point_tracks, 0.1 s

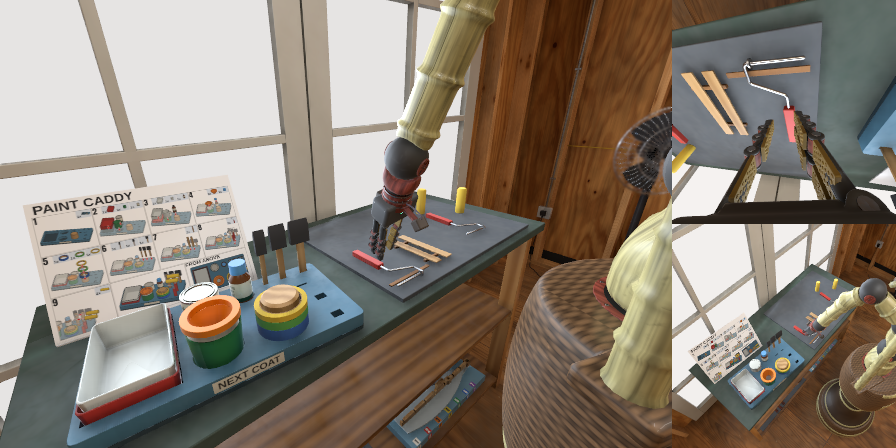R 124 58 778, -3 66 75, -83 40 -39, 33. Base. Camera 1278, -4 -93 -38
0: (390.9, 213.6, 0.688)
1: (390.7, 241.1, 0.788)
2: (375.0, 249.7, 0.768)
base: (0.000, 0.000, 0.000)

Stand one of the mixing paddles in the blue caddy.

0: (394.9, 208.3, 0.716)
1: (397.5, 239.1, 0.807)
2: (382.8, 247.7, 0.786)
